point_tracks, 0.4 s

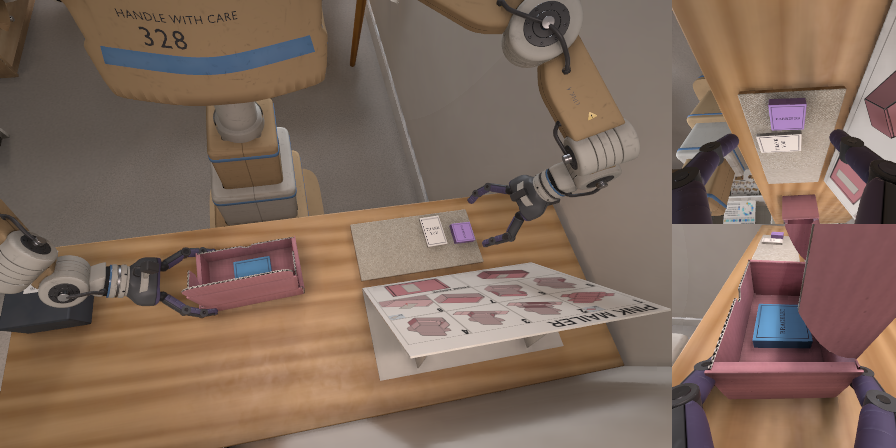R -266 120 704, 80 10 60, 16 91 -38, 111, tips 0 -64 147, 0 63 148. L 330 -9 765, -47 40 79, 16 92 -37, 91, tips 0 54 146, 0 -53 147. Base. Camera 754, 7 -38 -92
0: (143.3, 280.2, 0.632)
1: (207.7, 251.0, 0.729)
2: (209.0, 311.8, 0.679)
3: (0.000, -0.064, 0.147)
4: (0.000, 0.063, 0.148)
10: (528.5, 194.8, 0.670)
11: (487.7, 242.0, 0.744)
12: (472.4, 197.6, 0.785)
13: (0.000, 0.054, 0.146)
14: (0.000, -0.053, 0.147)
base: (0.000, 0.000, 0.000)

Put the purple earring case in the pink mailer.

0: (143.5, 280.4, 0.634)
1: (207.7, 254.1, 0.727)
2: (209.1, 307.9, 0.684)
3: (0.000, -0.044, 0.150)
4: (0.000, 0.029, 0.151)
10: (526.7, 195.0, 0.669)
11: (486.1, 242.1, 0.744)
12: (470.9, 197.6, 0.785)
14: (0.000, -0.054, 0.146)
